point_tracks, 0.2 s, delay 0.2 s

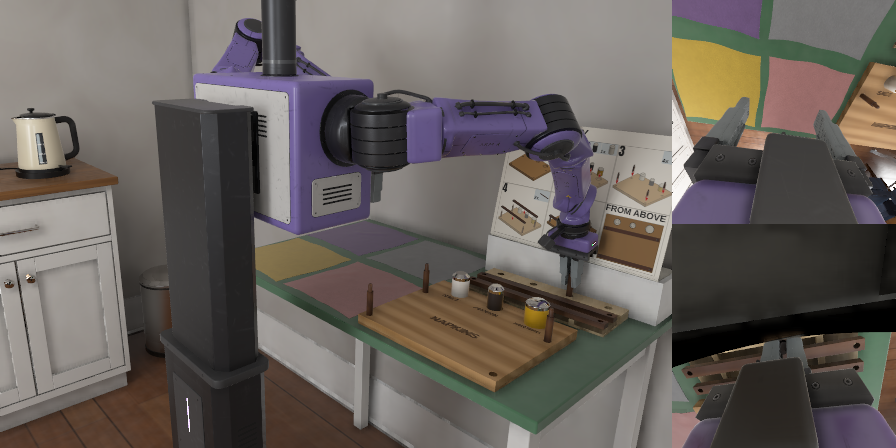R 544 128 1323, 14 90 42, 67 23 -71, 13. L 65 -79 1470, -1 96 29, 65 23 -72, 94. Base. Camera 567, 1 -96 -29
0: (571.9, 232.3, 1.272)
1: (563.4, 276.4, 1.334)
2: (576.9, 280.6, 1.311)
10: (361.2, 145.9, 1.435)
11: (375.8, 196.7, 1.429)
12: (345.3, 188.3, 1.511)
base: (0.000, 0.000, 0.000)

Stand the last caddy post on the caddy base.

0: (572.0, 229.6, 1.270)
1: (566.1, 274.6, 1.328)
2: (574.6, 277.2, 1.314)
